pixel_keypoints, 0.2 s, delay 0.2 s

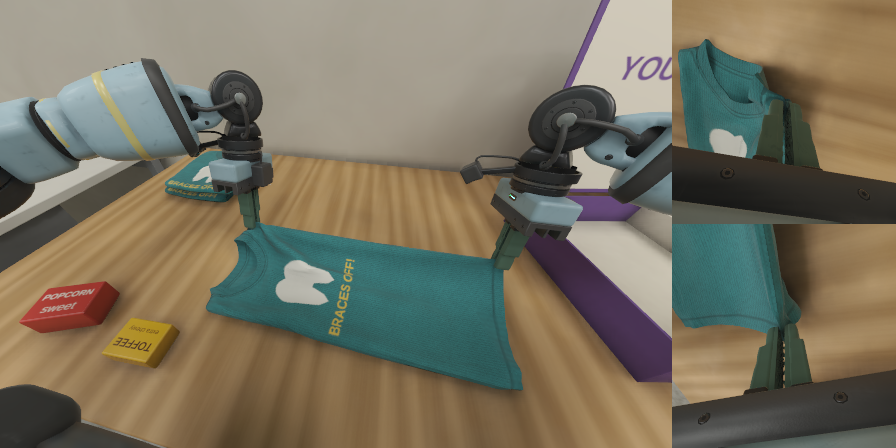R 272 58 368, -5 88 47, 20 -45 87, 4. L -165 -8 439, -5 89 46, 27 -43 86, 5. Base. Head 12 42. Camera 360, 0 -74 -67

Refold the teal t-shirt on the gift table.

R677455628652553611649544596 L419412603428492588421501581 B500500500
